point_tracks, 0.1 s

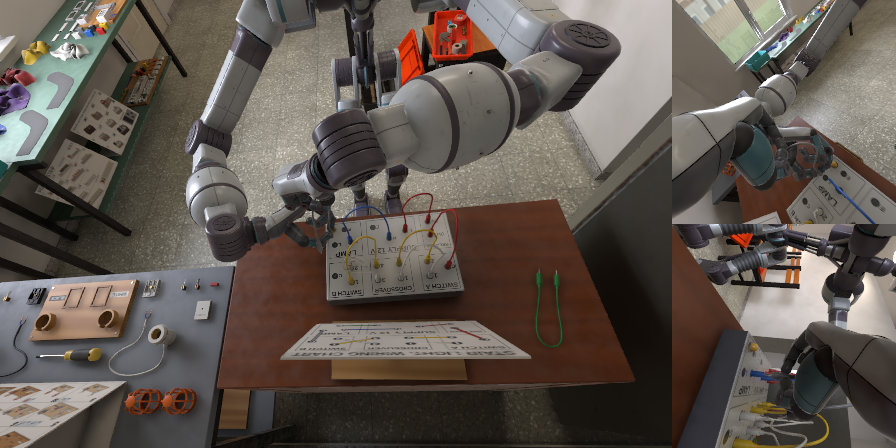R -5 20 774, 90 40 17, 35 -90 27, 0, tips 23 42 133, 29 67 134, 8 56 78. L -51 -32 649, 15 49 86, 94 20 -28, 0, tips 24 -50 134, 28 -65 136, 9 -56 79. Base. Camera 799, -16 -48 -86
0: (288.6, 211.1, 0.753)
1: (331.6, 234.5, 0.771)
2: (334.5, 227.3, 0.777)
3: (0.023, 0.042, 0.133)
4: (0.029, 0.067, 0.134)
5: (0.008, 0.056, 0.078)
10: (295.7, 171.3, 0.546)
11: (315.0, 208.4, 0.647)
12: (306.2, 206.6, 0.652)
13: (0.024, -0.050, 0.134)
14: (0.028, -0.065, 0.136)
15: (0.009, -0.056, 0.079)
base: (0.000, 0.000, 0.000)

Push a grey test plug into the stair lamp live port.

0: (291.0, 216.8, 0.773)
1: (333.2, 239.0, 0.791)
2: (336.0, 231.7, 0.796)
3: (0.027, 0.058, 0.125)
4: (0.030, 0.053, 0.126)
10: (300.2, 182.2, 0.567)
11: (318.1, 216.5, 0.668)
12: (309.6, 214.7, 0.673)
13: (0.027, -0.067, 0.123)
14: (0.032, -0.049, 0.125)
